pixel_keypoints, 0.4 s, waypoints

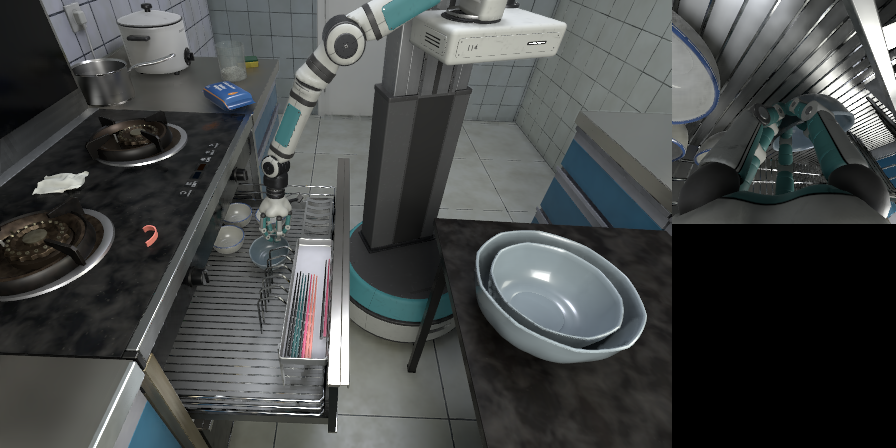R -208 41 1234, -8 89 46, -22 43 -88, 13, tips 0 -7 148, 11 -1 148, 10 16 147, -8 16 147, -9 -1 151. Camera 906, 2 -75 -66

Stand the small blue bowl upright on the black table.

R439447467439496462437500470t500505496i494501496m498495498r501494497l509503495
